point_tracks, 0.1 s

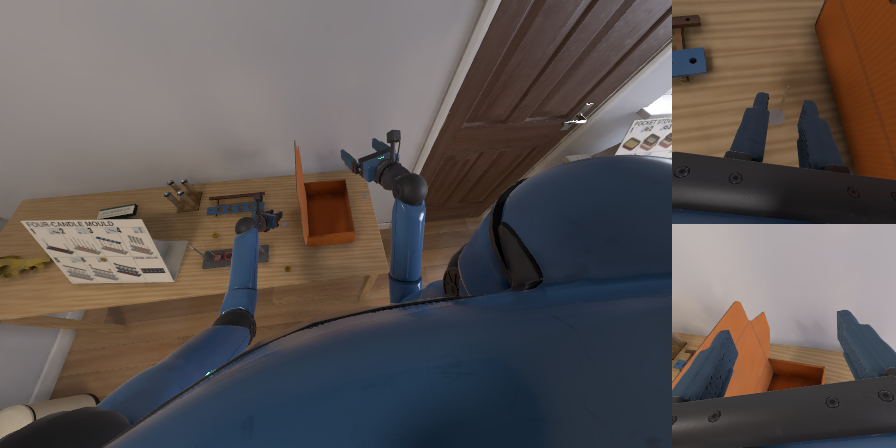R 70 -216 651, -43 -62 65, 89 -39 22, 94. L -254 -42 945, 15 -25 96, 97 20 -11, 30. Base. Camera 1739, 0 -49 -87
0: (382.7, 167.9, 0.573)
1: (341.8, 155.2, 0.639)
2: (375.9, 142.8, 0.664)
10: (261.4, 219.8, 0.831)
11: (280.3, 214.2, 0.943)
12: (269.2, 212.0, 0.948)
base: (0.000, 0.000, 0.000)

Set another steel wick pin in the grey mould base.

0: (382.7, 167.9, 0.573)
1: (341.7, 155.2, 0.639)
2: (375.9, 142.8, 0.664)
10: (263.9, 220.2, 0.853)
11: (282.0, 214.7, 0.965)
12: (271.1, 212.5, 0.970)
